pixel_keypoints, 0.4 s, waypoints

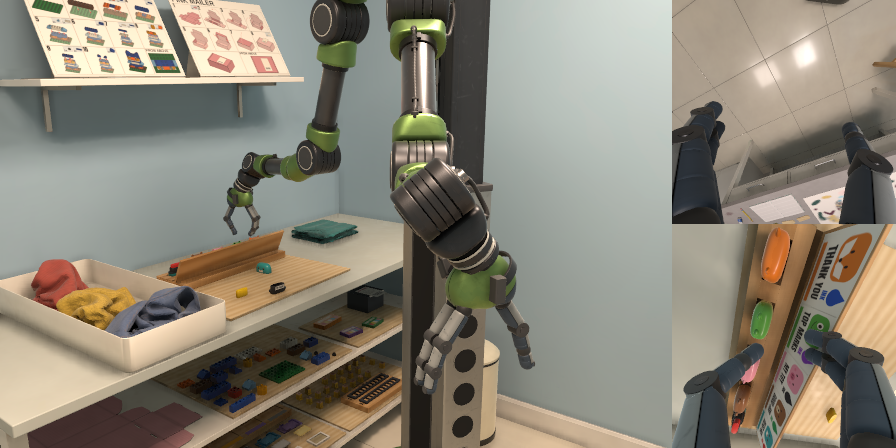R -319 23 2100, 6 97 23, 97 0 -26, 45, tips 0 -31 145, 12 30 147, -12 31 147. L 180 183 780, 1 97 23, 94 -9 33, 126, tips 0 75 145, 12 -74 147, -12 -74 147. Base. Camera 632, -1 -97 -23

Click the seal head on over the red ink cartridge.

R421463466413518455433513480t500500500i500500499m500500500 L643580500 B500500500
